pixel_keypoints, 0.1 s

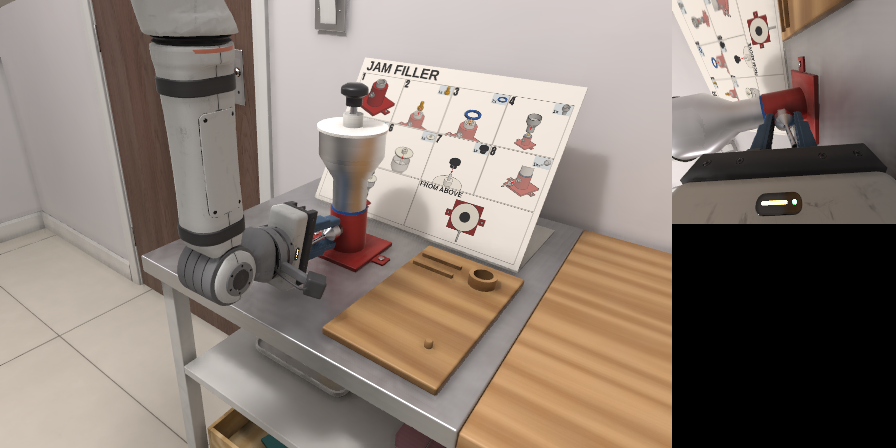R -12 14 728, 56 -17 81, -19 92 33, 28. Camera 1241, 3 -89 -45

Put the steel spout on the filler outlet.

R439533503496494501488528502
